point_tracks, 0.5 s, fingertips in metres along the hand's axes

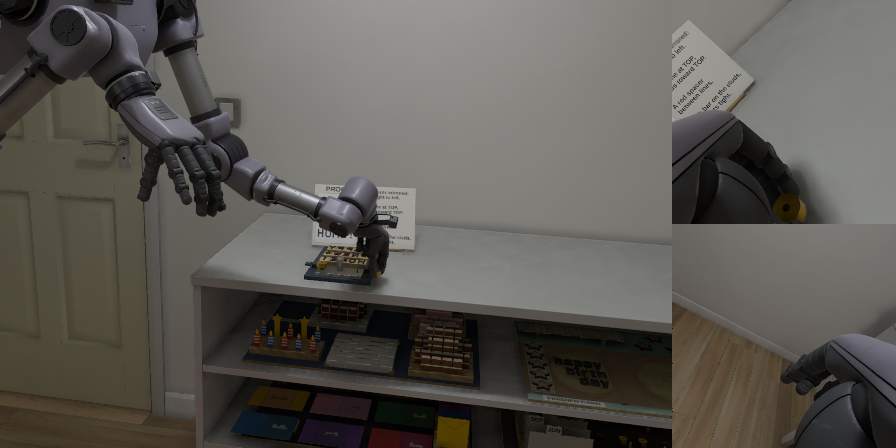R -211 -34 915, -3 96 26, 90 14 -40, 96, tips 15 -12 123, 26 105 124, 5 106 125, -16 106 122, -40 102 103. L 95 109 1605, -3 97 25, -38 22 -90, 17, tips 15 -30 124, 22 -63 126, 5 -62 125, -11 -40 63, -27 -37 56. Base. Camera 558, 4 -96 -26
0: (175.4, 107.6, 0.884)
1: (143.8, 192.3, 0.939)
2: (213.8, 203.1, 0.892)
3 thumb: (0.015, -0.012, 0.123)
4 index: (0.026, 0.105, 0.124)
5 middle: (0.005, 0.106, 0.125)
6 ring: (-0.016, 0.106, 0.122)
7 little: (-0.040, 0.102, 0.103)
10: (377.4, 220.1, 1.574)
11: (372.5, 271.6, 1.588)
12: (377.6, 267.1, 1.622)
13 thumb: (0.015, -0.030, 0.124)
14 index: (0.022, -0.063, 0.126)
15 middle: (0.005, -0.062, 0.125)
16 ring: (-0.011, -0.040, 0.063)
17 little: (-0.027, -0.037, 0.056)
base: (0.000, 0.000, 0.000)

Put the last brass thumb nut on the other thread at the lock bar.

0: (175.5, 107.6, 0.884)
1: (143.9, 192.3, 0.939)
2: (213.8, 203.0, 0.892)
10: (359.4, 211.5, 1.603)
11: (356.5, 261.3, 1.623)
12: (358.0, 258.6, 1.644)
13 thumb: (0.016, -0.046, 0.120)
14 index: (0.021, -0.053, 0.123)
15 middle: (0.005, -0.056, 0.123)
16 ring: (-0.011, -0.042, 0.057)
17 little: (-0.027, -0.038, 0.052)
